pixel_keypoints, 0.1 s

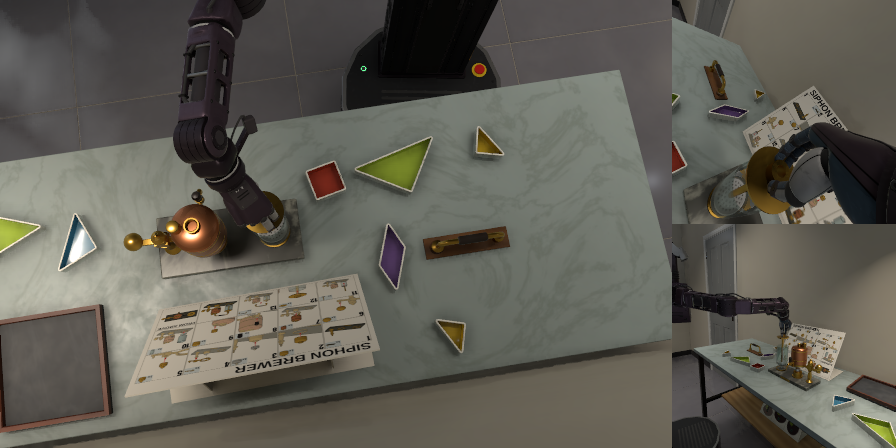R -130 -25 1044, 0 18 98, 62 77 -14, 21, tips 12 23 104, 20 56 106, 5 57 105, -9 36 47, -18 35 43. Base. Camera 1266, 0 -18 -98

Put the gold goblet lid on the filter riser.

R417458516422472513430489515t501514497i499492498m500495498r500500500l500500500 B500500500
